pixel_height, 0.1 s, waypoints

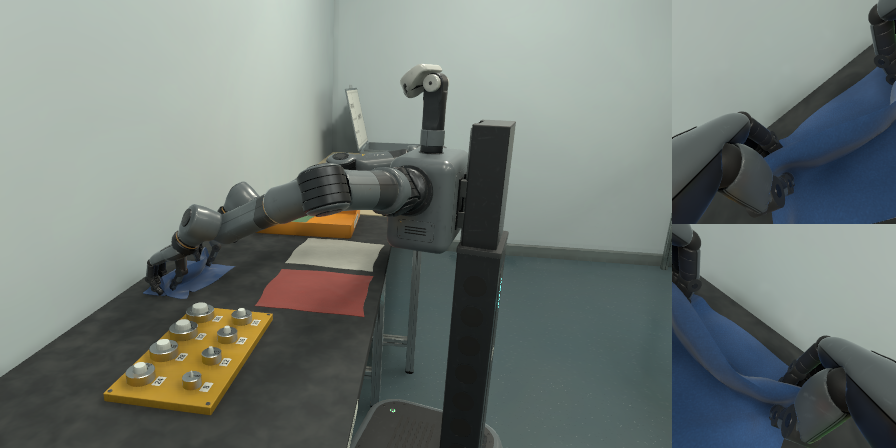R -369 508 1337, -5 100 -6, -99 -4 14, 0, tips 18 35 121, 24 51 123, 6 53 123, -13 54 122. L -407 509 1161, -2 100 8, 96 4 -27, 0, tips 18 -45 119, 25 -60 123, 6 -60 122, -14 -59 121. Base. Camera 523, 0 28 96, 100 -2 0

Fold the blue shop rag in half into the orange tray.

R203262011500500499499t501514495i499487496m500492498r501495498 L169287011500500498500t501489496i499510497m500502500r500500500 B500500500
